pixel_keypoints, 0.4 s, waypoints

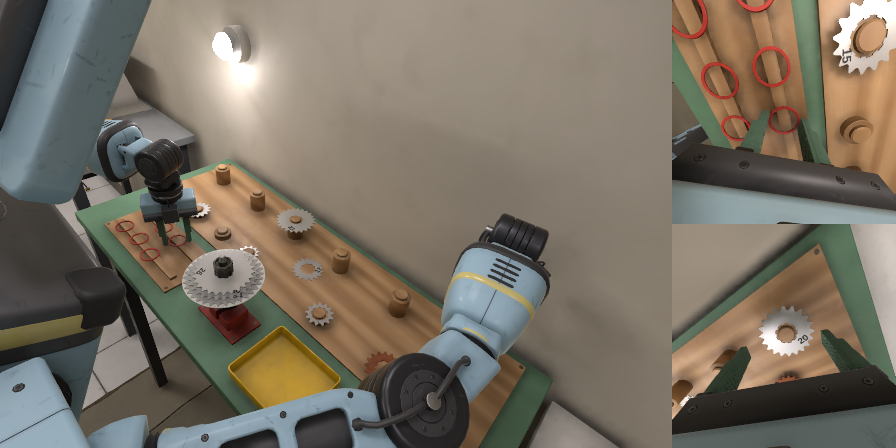R 246 188 704, -11 77 62, 45 60 -66, 99. L -379 32 912, -9 78 62, 93 -16 34, 41. Base. Camera 652, 10 -78 -62

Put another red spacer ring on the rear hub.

R656585500 L345429339367501350341504359
